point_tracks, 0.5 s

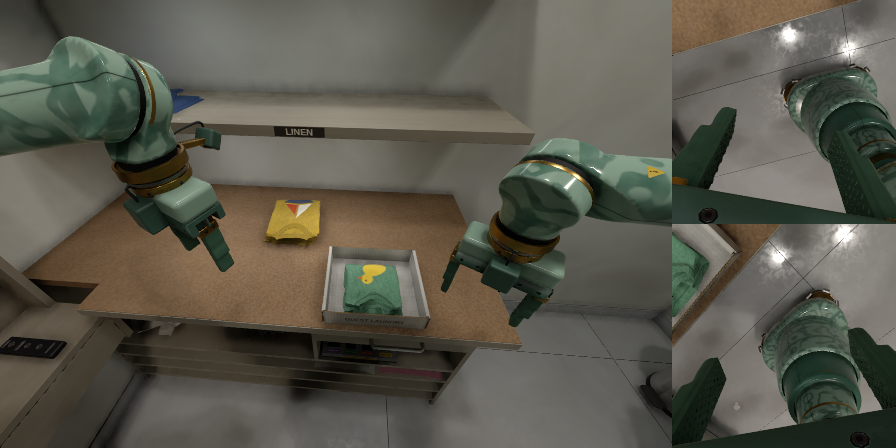R 224 118 407, 0 76 65, 81 38 -45, 91. L -187 39 377, 6 73 68, 84 33 -43, 69. Base. Head 6 40. Camera 624, 0 -76 -65
0: (512.7, 243.8, 0.329)
1: (443.3, 281.2, 0.432)
2: (518.7, 317.8, 0.382)
10: (162.9, 179.6, 0.296)
11: (225.5, 261.7, 0.358)
12: (187.2, 238.9, 0.396)
base: (0.000, 0.000, 0.000)
head: (0.098, 0.701)

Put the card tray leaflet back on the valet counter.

0: (512.4, 243.5, 0.329)
1: (443.2, 281.0, 0.432)
2: (518.5, 317.6, 0.382)
10: (163.3, 179.3, 0.296)
11: (225.8, 261.5, 0.358)
12: (187.5, 238.7, 0.396)
base: (0.023, -0.053, -0.103)
